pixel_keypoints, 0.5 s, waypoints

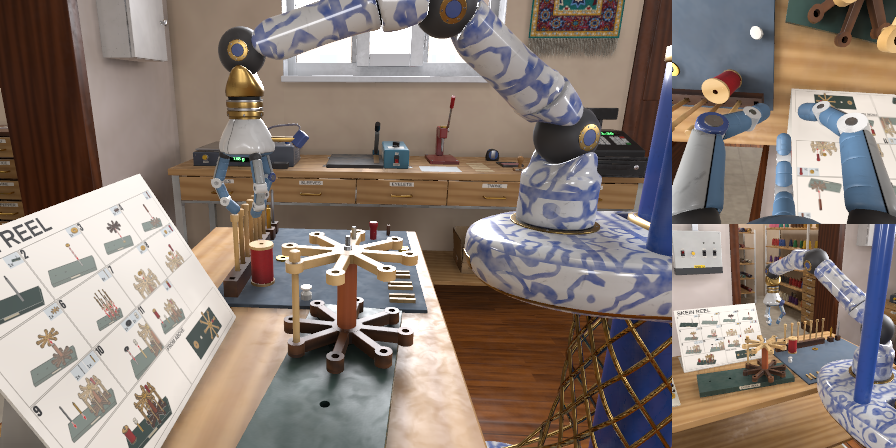R -149 -31 808, 0 96 28, -51 24 -83, 35, tips 0 -26 147, 22 13 146, -22 13 146. Base. Camera 405, 0 -96 -28

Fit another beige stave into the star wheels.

R394371633407459625387467632t500501500i499500500m500500500 B500500500
